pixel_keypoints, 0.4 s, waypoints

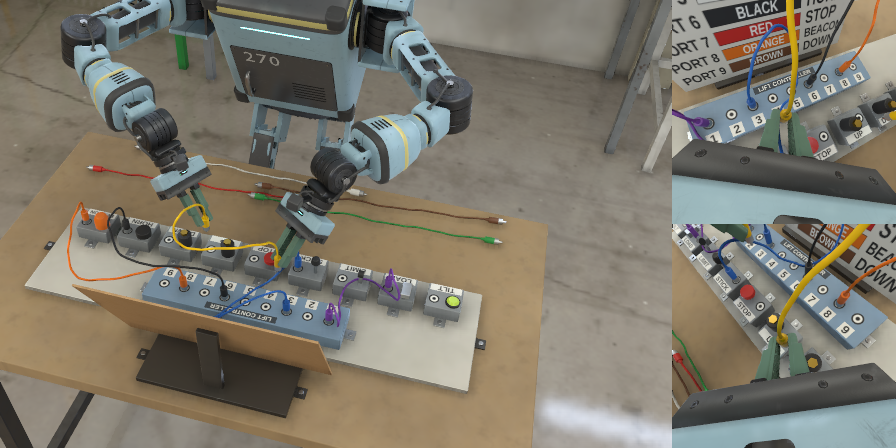R -281 -12 1569, 43 87 25, -71 49 -51, 13. L -110 68 1482, -51 83 25, -65 -55 52, 13. Base. Camera 1234, 4 -71 -71

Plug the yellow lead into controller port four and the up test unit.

R344434507374504504367512508 L460519495428589492435598497 B500500500
